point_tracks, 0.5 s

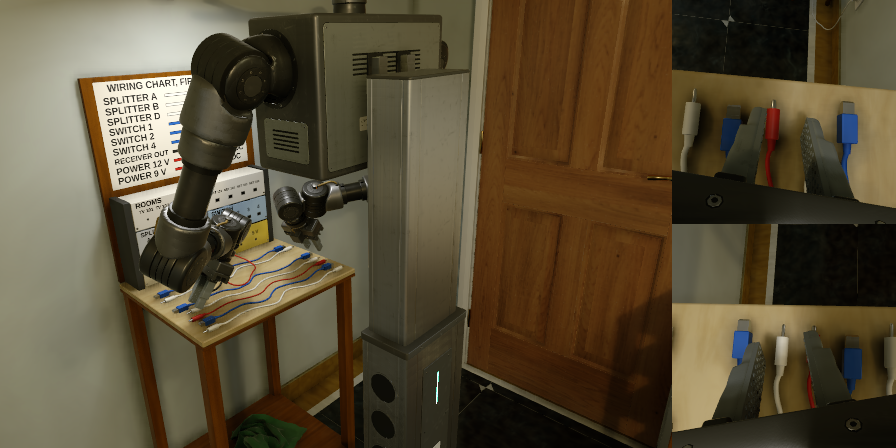R -70 66 1538, 30 58 75, 87 16 -47, 32. L -349 193 1256, -43 90 -4, -62 -26 75, 29. Base. Camera 656, -3 -94 -35
0: (298.1, 221.4, 1.448)
1: (305.1, 242.9, 1.550)
2: (319.4, 245.8, 1.526)
10: (217.0, 256.6, 1.261)
11: (192.1, 296.3, 1.274)
12: (200.0, 303.5, 1.238)
base: (0.000, 0.000, 0.000)

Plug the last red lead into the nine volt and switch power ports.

0: (299.3, 228.4, 1.452)
1: (309.8, 249.6, 1.552)
2: (322.6, 253.6, 1.521)
10: (217.3, 258.6, 1.263)
11: (192.6, 299.0, 1.272)
12: (201.5, 305.9, 1.237)
